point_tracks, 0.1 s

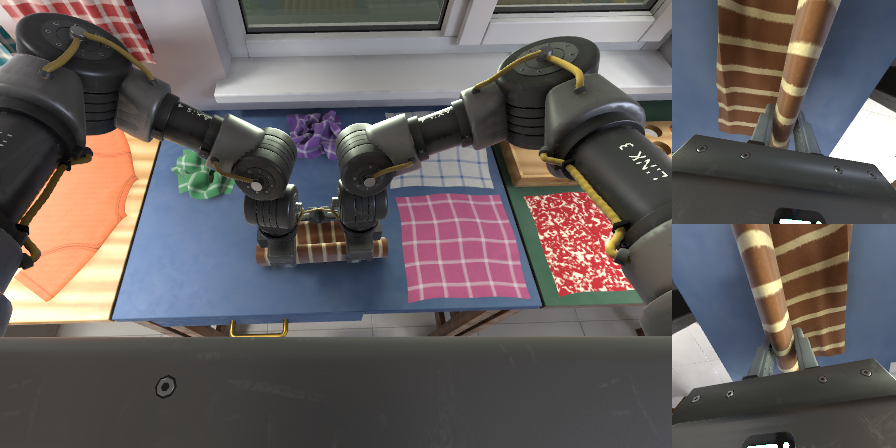R 40 57 716, 0 46 89, -7 -88 46, 27. L -101 66 712, 0 47 88, 7 88 -47, 26. Base. Head 0 62. Camera 1474, 0 -47 -88
0: (357.1, 223.8, 0.610)
1: (354.7, 259.4, 0.705)
2: (352.6, 239.4, 0.727)
10: (279.6, 228.6, 0.606)
11: (288.0, 264.0, 0.701)
12: (287.9, 244.0, 0.723)
base: (0.000, 0.000, 0.000)
head: (-0.001, 1.081)

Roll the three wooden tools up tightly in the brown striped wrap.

0: (357.2, 228.3, 0.609)
1: (354.6, 262.6, 0.705)
2: (352.7, 244.0, 0.725)
10: (279.6, 233.2, 0.605)
11: (287.9, 267.1, 0.701)
12: (287.8, 248.7, 0.721)
head: (-0.004, 1.082)
